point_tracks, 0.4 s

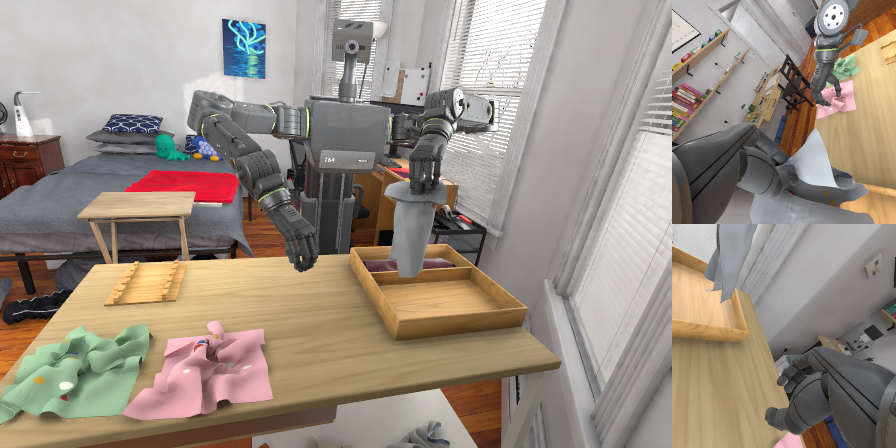R -73 75 681, -3 94 34, 81 22 -54, 28, tips 13 19 104, 18 60 105, 3 60 105, -11 60 102, -23 62 92. L 173 -74 716, -4 96 27, 51 -21 83, 0, tips 14 -32 104, 18 -46 106, 5 -44 105, -11 -39 103, -23 -40 92. Base. Camera 499, 8 -93 -37
0: (298.8, 203.3, 0.641)
1: (290.5, 256.9, 0.694)
2: (308.4, 263.4, 0.668)
3: (0.013, 0.019, 0.104)
4: (0.018, 0.060, 0.105)
5: (0.003, 0.060, 0.105)
6: (-0.011, 0.060, 0.102)
7: (-0.023, 0.062, 0.092)
10: (422.4, 129.8, 0.684)
11: (417.6, 187.6, 0.724)
12: (414.6, 188.7, 0.707)
13: (0.014, -0.032, 0.104)
14: (0.018, -0.046, 0.106)
15: (0.005, -0.044, 0.105)
16: (-0.011, -0.039, 0.103)
17: (-0.023, -0.040, 0.092)
base: (0.000, 0.000, 0.000)

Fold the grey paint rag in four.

0: (298.9, 203.2, 0.641)
1: (290.5, 256.8, 0.694)
2: (308.5, 263.3, 0.668)
3: (0.012, 0.019, 0.104)
4: (0.018, 0.059, 0.105)
5: (0.003, 0.059, 0.105)
7: (-0.023, 0.061, 0.092)
10: (423.4, 138.3, 0.692)
11: (419.5, 195.2, 0.729)
12: (414.5, 196.1, 0.715)
13: (0.019, -0.071, 0.079)
14: (0.016, -0.018, 0.092)
15: (0.004, -0.032, 0.099)
16: (-0.011, -0.039, 0.102)
